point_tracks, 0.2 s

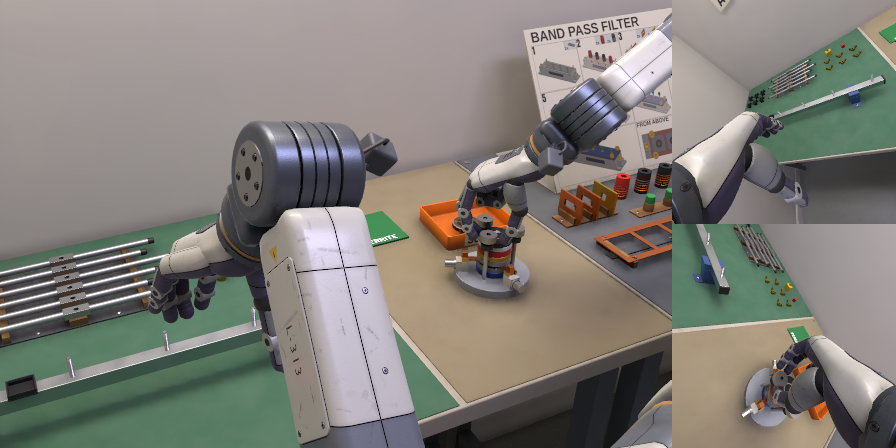R 221 12 1105, 1 86 51, -89 -23 40, 28, tips 15 25 124, 24 69 125, 6 68 125, -10 40 66, -21 40 59. L -89 92 684, 1 86 50, 72 35 -61, 96, tips 15 12 123, 21 -106 124, 4 -106 125, -13 -107 122, -28 -104 102. Base. Camera 665, -1 -86 -50
0: (497.5, 155.8, 1.044)
1: (505.4, 235.6, 1.096)
2: (472.8, 227.7, 1.115)
3: (0.015, 0.025, 0.124)
4: (0.024, 0.069, 0.125)
5: (0.006, 0.068, 0.125)
6: (-0.010, 0.040, 0.066)
7: (-0.021, 0.040, 0.059)
10: (224.3, 209.0, 0.623)
11: (278.7, 356.8, 0.649)
12: (195.2, 300.3, 0.719)
13: (0.015, 0.012, 0.123)
14: (0.021, -0.106, 0.124)
15: (0.004, -0.106, 0.125)
16: (-0.013, -0.107, 0.122)
17: (-0.028, -0.104, 0.102)
base: (0.000, 0.000, 0.000)

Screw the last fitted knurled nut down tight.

0: (496.4, 155.7, 1.047)
1: (504.7, 232.5, 1.105)
2: (470.9, 231.0, 1.109)
4: (0.024, 0.068, 0.125)
7: (-0.022, 0.039, 0.058)
10: (224.1, 209.1, 0.624)
11: (278.4, 357.0, 0.649)
12: (195.0, 300.5, 0.719)
